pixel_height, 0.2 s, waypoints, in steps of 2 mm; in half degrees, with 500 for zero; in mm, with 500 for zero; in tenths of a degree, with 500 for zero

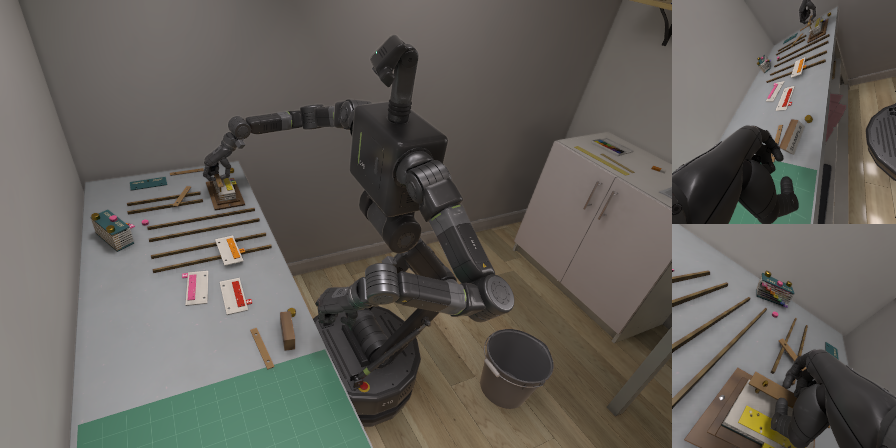R -399 915 1440, 5 99 -11, -93 0 -37, 6, tips 18 31 107, 19 61 108, 6 43 68, -10 41 61, -21 40 55. L 53 845 714, 1 100 0, 89 -1 -46, 13, tips 17 -27 106, 17 -67 108, 6 -43 74, -10 -40 66, -21 -39 60. Base. Camera 1811, 4 61 80, 100 -6 0

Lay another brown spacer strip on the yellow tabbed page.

R217180448500500500494t500503499i500498499m500500501r500500500l500500500 L335320483499500501501t500501501i500500501m500500500r500499499l500500499 B500500500
